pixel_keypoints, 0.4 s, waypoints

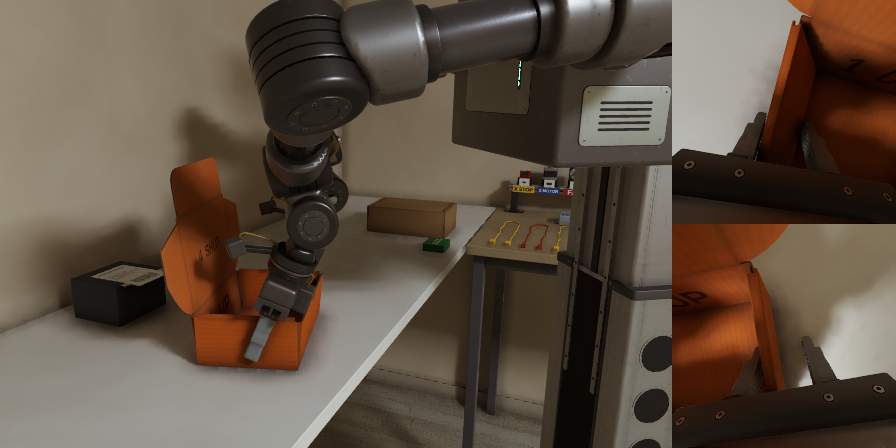R -103 122 1004, -39 88 29, 7 -29 96, 44. L -117 177 793, -39 89 23, 6 -23 97, 44. Base. Camera 1191, 0 -97 -23

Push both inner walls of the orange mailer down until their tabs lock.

R463513509430601502436584502 L442571500408656497400683502 B500500500
